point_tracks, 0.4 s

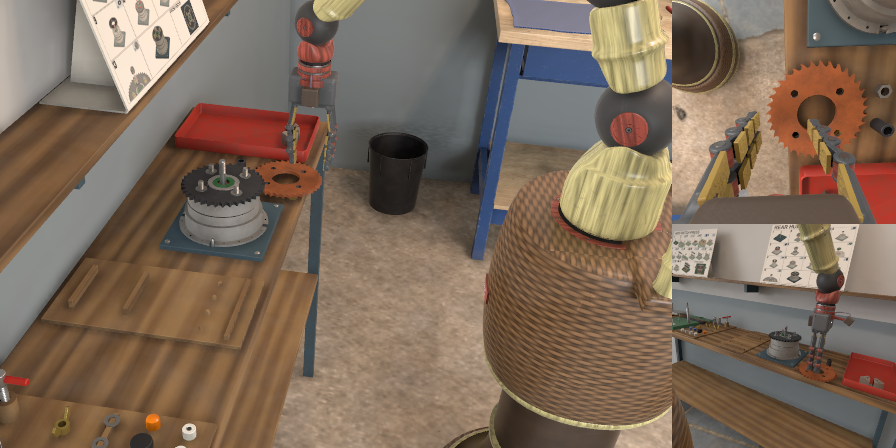R -52 -140 1555, -6 84 54, -99 -12 8, 59. Base. Camera 800, 6 -84 -54
0: (312.0, 100.1, 1.490)
1: (328.5, 156.6, 1.552)
2: (290.5, 152.2, 1.558)
base: (0.000, 0.000, 0.000)

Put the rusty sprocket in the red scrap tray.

0: (311.9, 116.2, 1.506)
1: (328.3, 171.5, 1.568)
2: (290.6, 167.1, 1.574)
